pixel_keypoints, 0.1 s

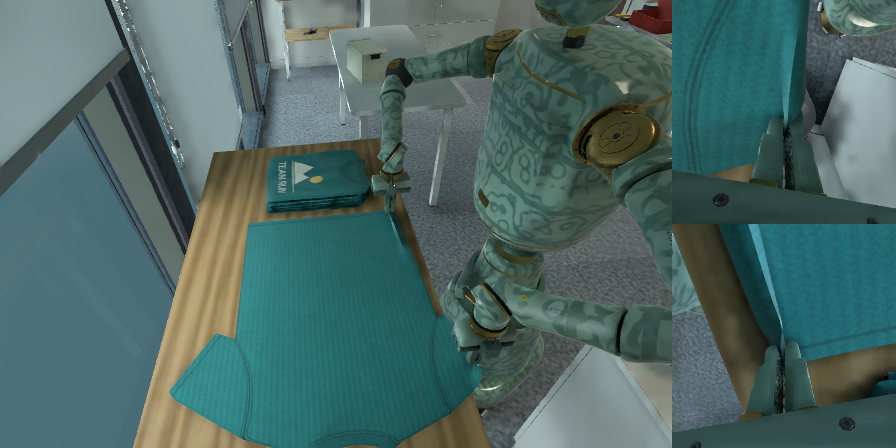R 171 -51 1214, 4 74 67, -99 11 -6, 4. L 301 291 823, 4 74 67, 99 -11 5, 4. Base. Camera 1617, -4 -74 -68

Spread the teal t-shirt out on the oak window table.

R560427500560473500555474500 L657648498651692498638695498 B500500500
